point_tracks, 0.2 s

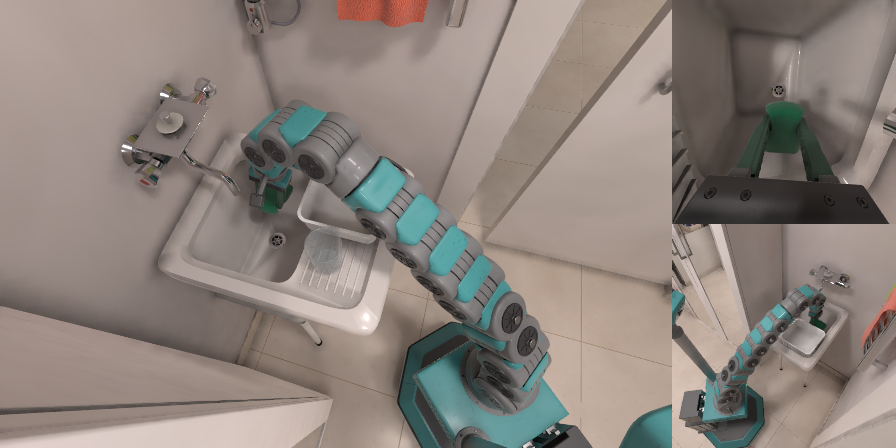R -155 -56 820, -17 39 91, -93 -36 -2, 37. Camera 1466, -6 -45 -89
0: (269.6, 173.5, 0.711)
1: (281.0, 203.7, 0.821)
2: (258.8, 195.1, 0.820)

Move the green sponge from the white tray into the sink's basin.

0: (273.1, 183.4, 0.760)
1: (285.0, 213.4, 0.865)
2: (264.9, 205.4, 0.868)
